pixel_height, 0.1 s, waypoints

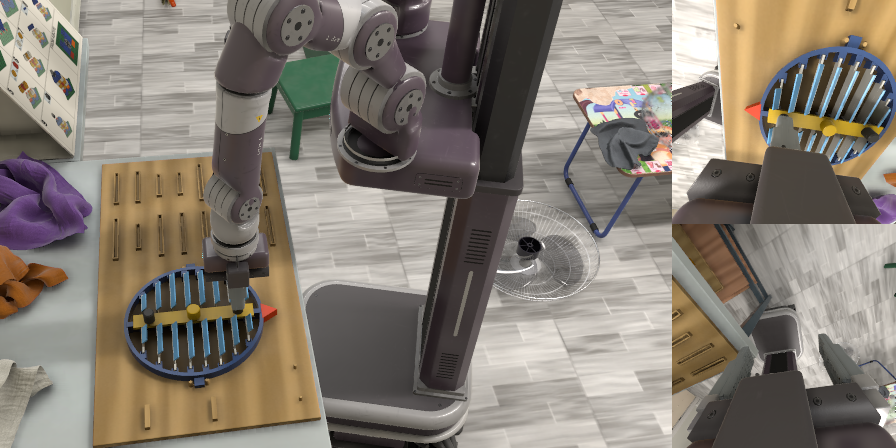R -120 984 1358, 0 100 0, 12 0 99, 94. L -102 1010 828, -1 100 0, -99 -1 -17, 0. Base. Camera 1072, 4 71 70, 100 -5 0

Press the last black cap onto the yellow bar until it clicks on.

R250084089500500500500 L236291077500499500500 B500500500
